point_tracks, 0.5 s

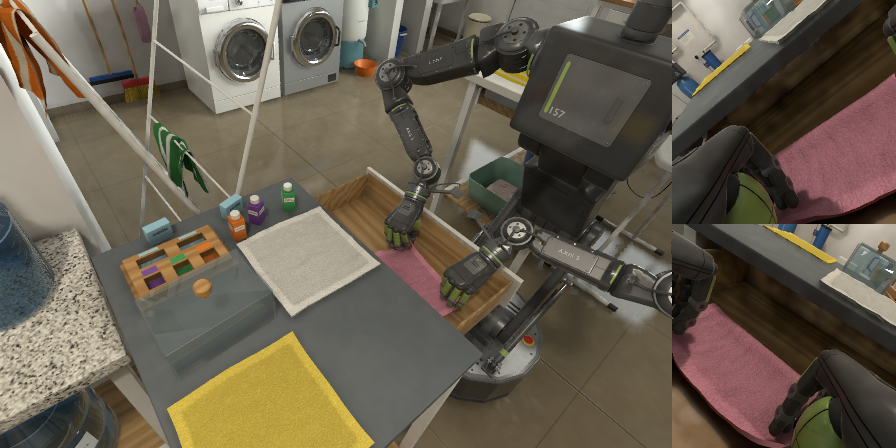R 186 72 1008, 2 86 51, -67 39 -63, 15, tips 8 3 124, 18 28 114, 5 38 119, -12 47 121, -27 49 109. L 265 174 907, -25 74 63, 83 -17 54, 15, tips 8 -4 124, 19 -31 115, 5 -37 119, -13 -47 121, -27 -49 110. Base. Camera 1495, 6 -72 -70
0: (406.8, 210.7, 0.947)
1: (407.0, 246.6, 1.019)
2: (399.9, 252.2, 0.997)
3: (0.008, 0.003, 0.124)
4: (0.018, 0.028, 0.114)
5: (0.005, 0.038, 0.119)
6: (-0.012, 0.047, 0.121)
7: (-0.027, 0.049, 0.109)
10: (466.3, 260.9, 0.832)
11: (447.7, 291.9, 0.916)
12: (438.1, 295.8, 0.897)
13: (0.008, -0.004, 0.124)
14: (0.019, -0.031, 0.115)
15: (0.005, -0.037, 0.119)
16: (-0.013, -0.047, 0.121)
17: (-0.027, -0.049, 0.110)
base: (0.000, 0.000, 0.000)

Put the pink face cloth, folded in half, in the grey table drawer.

0: (404.9, 211.8, 0.944)
1: (408.7, 245.1, 1.027)
2: (394.3, 256.2, 0.983)
3: (0.015, 0.013, 0.124)
4: (0.021, 0.080, 0.125)
5: (0.004, 0.080, 0.125)
6: (-0.013, 0.081, 0.122)
7: (-0.028, 0.083, 0.109)
10: (464.3, 262.3, 0.829)
11: (450.5, 291.3, 0.923)
12: (431.2, 299.3, 0.885)
13: (0.015, -0.013, 0.125)
14: (0.021, -0.080, 0.126)
15: (0.004, -0.080, 0.126)
16: (-0.012, -0.081, 0.122)
17: (-0.027, -0.082, 0.109)
